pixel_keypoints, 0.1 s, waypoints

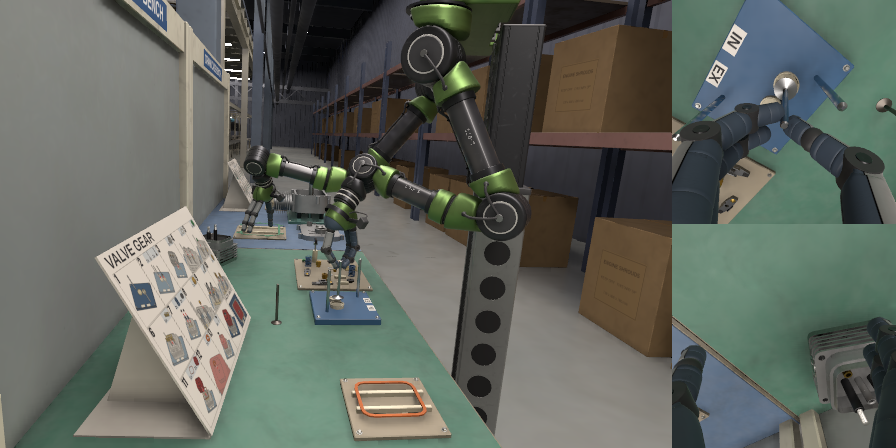R -265 4 1529, -17 97 19, -39 11 -91, 126, tips 0 -75 146, 12 74 147, -12 74 147. L 7 97 1102, -4 98 18, -79 8 -61, 4, tips 0 8 144, 12 -8 144, -12 -18 147. Base. Camera 437, 6 -98 -19

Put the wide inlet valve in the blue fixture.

R428450500434497500411504500t500500500i500500500m500500500 L503497502498568504504567500t500497499i500504498m500500500
